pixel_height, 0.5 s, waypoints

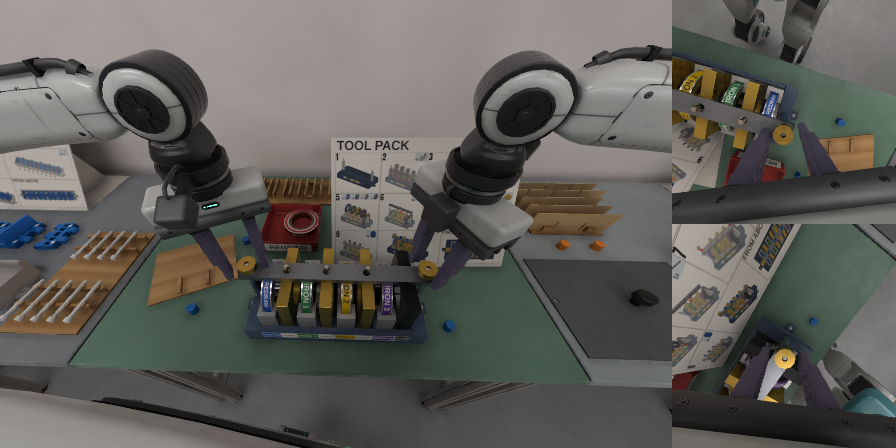R 154 322 209, 0 100 0, 40 0 -92, 46. L -154 322 217, 0 100 0, -92 0 -40, 46. Base. Head 10 46. Camera 478, 0 72 70, 100 0 0

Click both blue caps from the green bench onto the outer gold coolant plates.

R444260189500482500497 L212253189500490500496 B500500500 E500500
